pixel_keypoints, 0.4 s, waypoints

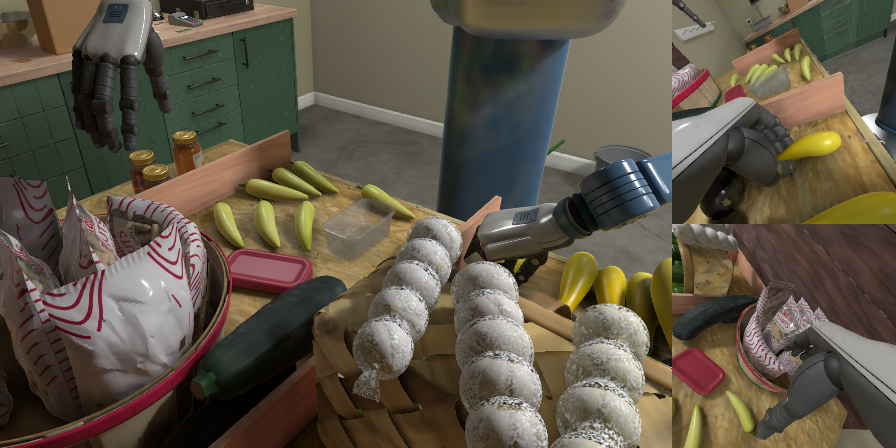R -316 -172 880, 2 85 53, -11 53 -84, 136, tips 21 -15 175, 30 148 177, 6 149 178, -18 150 173, -40 147 146. L 302 94 963, 5 73 68, 90 26 -34, 20, tips 21 -45 177, 34 -88 178, 9 -84 178, -14 -58 85, -30 -58 77. Camera 1467, -2 -85 -53

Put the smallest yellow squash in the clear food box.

R294234500328321500289372500 L682457467676540470662534465t504472490i498514496m499512495r499499496l500498496
